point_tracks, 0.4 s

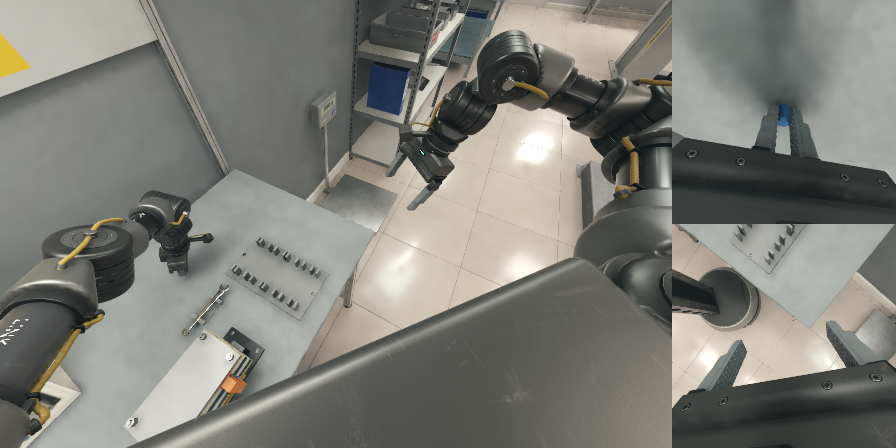R 160 -87 593, -38 59 71, -35 -80 48, 100. L -503 148 795, -32 64 69, 34 76 -55, 16. Base. Camera 1600, 0 -59 -81
0: (433.3, 147.3, 0.508)
1: (413.1, 206.4, 0.564)
2: (389.2, 170.1, 0.622)
10: (176.2, 247.2, 0.712)
11: (181.1, 273.1, 0.785)
12: (181.1, 263.7, 0.805)
base: (0.000, 0.000, 0.000)

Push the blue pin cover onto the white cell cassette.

0: (433.3, 147.3, 0.508)
1: (413.2, 206.4, 0.565)
2: (389.2, 170.1, 0.622)
10: (172.2, 243.3, 0.692)
11: (178.3, 268.1, 0.770)
12: (178.4, 262.7, 0.781)
